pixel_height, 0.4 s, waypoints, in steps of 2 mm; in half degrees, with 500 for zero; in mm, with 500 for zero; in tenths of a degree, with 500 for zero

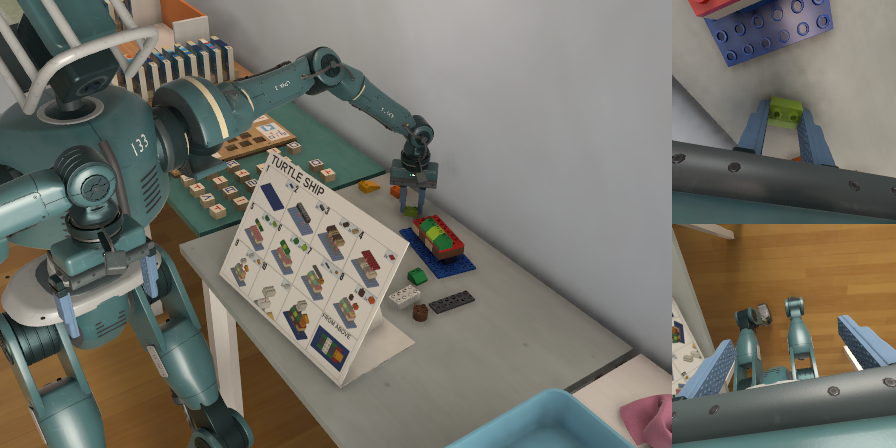R -299 683 785, 0 100 0, -73 0 -69, 110. L 197 1015 1544, 0 100 0, -99 0 16, 30. Base. Camera 1795, 1 57 82, 100 -1 0

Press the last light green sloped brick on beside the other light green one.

R111306556 L416193416500522500487
